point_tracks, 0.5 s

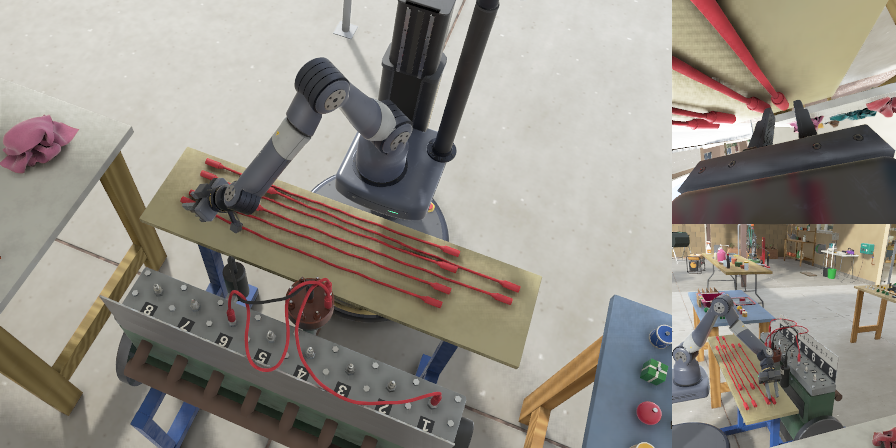R -383 -61 1619, -71 1 70, -45 77 -46, 30. Base. Camera 1419, 4 -50 -87
0: (216.6, 198.4, 1.535)
1: (195.8, 192.9, 1.630)
2: (185.4, 207.0, 1.608)
base: (0.000, 0.000, 0.000)

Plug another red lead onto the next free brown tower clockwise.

0: (215.9, 201.7, 1.538)
1: (195.2, 196.1, 1.634)
2: (184.8, 210.1, 1.611)
